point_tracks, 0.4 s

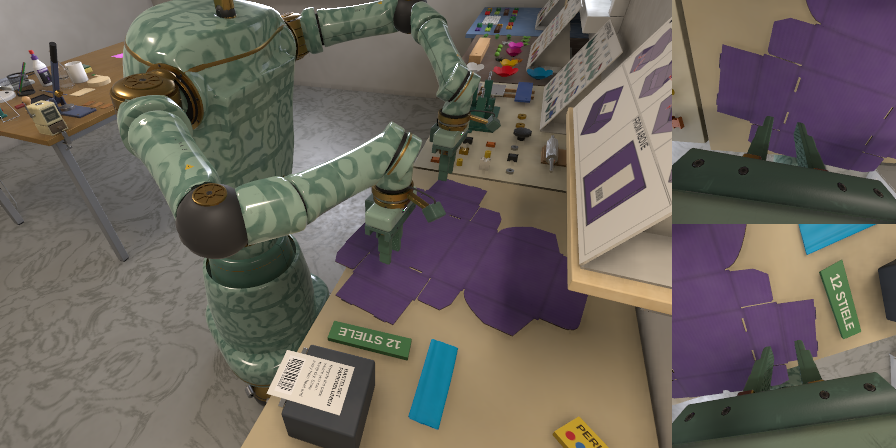R 103 51 727, 7 78 62, -53 55 -64, 30. L 268 -127 935, 6 78 63, -53 56 -64, 30. Base. Camera 1360, -7 -78 -63
0: (391.0, 197.8, 0.653)
1: (395.1, 241.9, 0.743)
2: (383.4, 257.8, 0.711)
10: (451.5, 124.7, 0.860)
11: (441.3, 175.7, 0.919)
12: (448.5, 166.0, 0.951)
base: (0.000, 0.000, 0.000)

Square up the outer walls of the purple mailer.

0: (400.7, 215.5, 0.715)
1: (404.8, 254.2, 0.805)
2: (392.9, 269.0, 0.775)
10: (462.7, 147.2, 0.904)
11: (452.2, 194.4, 0.964)
12: (459.8, 184.8, 0.995)
